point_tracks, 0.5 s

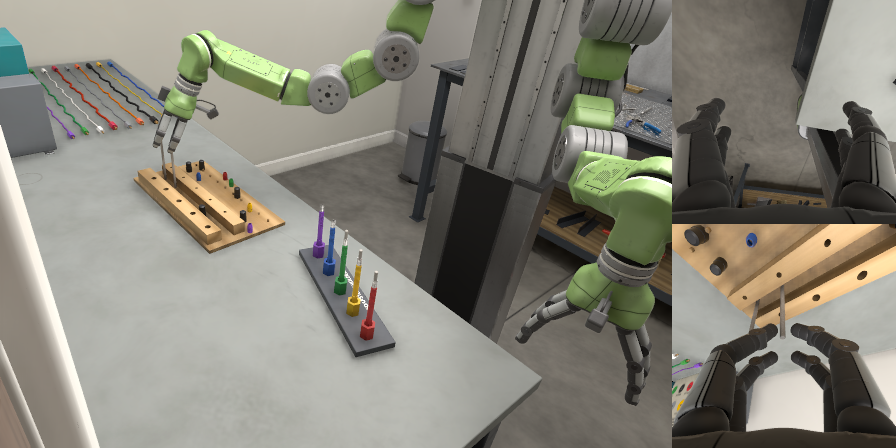R -432 -205 1233, -48 78 40, 20 54 -82, 14, tips 19 -14 147, 18 15 147, -18 16 146, -18 -16 147. L 337 183 678, -8 84 54, -76 -40 51, 126, tips 18 74 147, 18 -74 147, -18 -74 147, -18 74 147. Base. Camera 670, 8 -84 -54
0: (180.7, 99.9, 1.185)
1: (164.3, 139.1, 1.246)
2: (163.1, 144.6, 1.219)
3: (0.019, -0.014, 0.147)
4: (0.018, 0.015, 0.147)
5: (-0.018, 0.016, 0.146)
6: (-0.018, -0.016, 0.147)
10: (611.6, 289.2, 0.613)
11: (527.8, 328.2, 0.715)
12: (634.9, 385.6, 0.640)
13: (0.018, 0.074, 0.147)
14: (0.018, -0.074, 0.147)
15: (-0.018, -0.074, 0.147)
16: (-0.018, 0.074, 0.147)
base: (0.000, 0.000, 0.000)

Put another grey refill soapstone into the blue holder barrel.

0: (180.8, 101.4, 1.186)
1: (164.1, 141.5, 1.242)
2: (163.4, 144.7, 1.226)
3: (0.019, -0.008, 0.146)
4: (0.018, 0.010, 0.146)
5: (-0.018, 0.007, 0.147)
6: (-0.018, -0.006, 0.147)
10: (611.8, 289.2, 0.613)
11: (527.9, 328.2, 0.715)
12: (634.9, 385.7, 0.640)
